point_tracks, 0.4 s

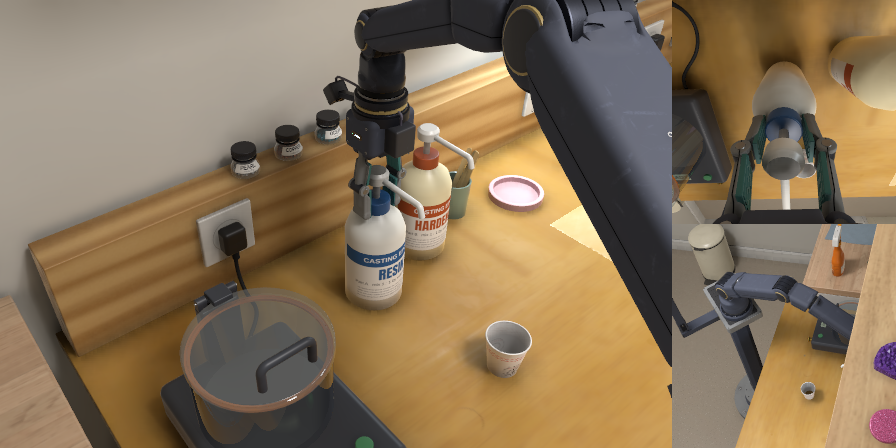R 54 -33 839, 1 79 62, 79 -39 48, 37. Camera 665, -1 -79 -62
0: (379.1, 117.7, 0.764)
1: (359.3, 206.3, 0.825)
2: (392.1, 190.5, 0.852)

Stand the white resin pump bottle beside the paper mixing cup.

0: (379.6, 106.5, 0.755)
1: (370.5, 191.8, 0.824)
2: (382.0, 186.3, 0.834)
